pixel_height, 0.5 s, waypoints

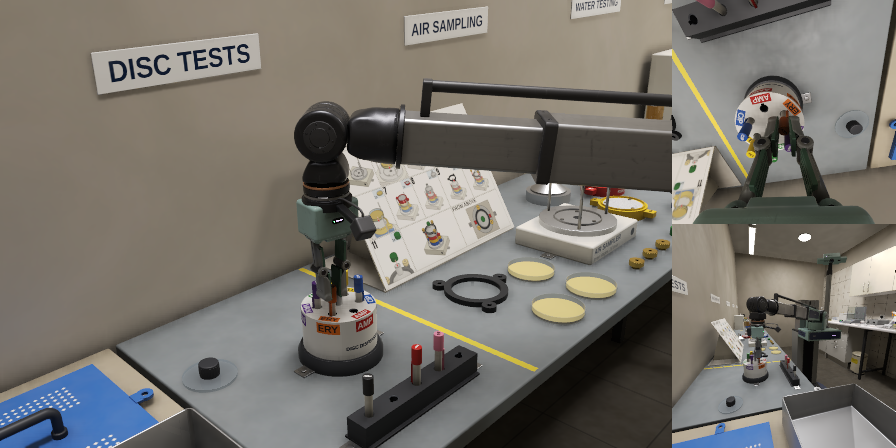R -25 424 855, 0 100 0, -84 0 -54, 12. Base. Camera 554, -2 36 93, 100 4 0

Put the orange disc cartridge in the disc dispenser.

R331289124500500500515 B499500500
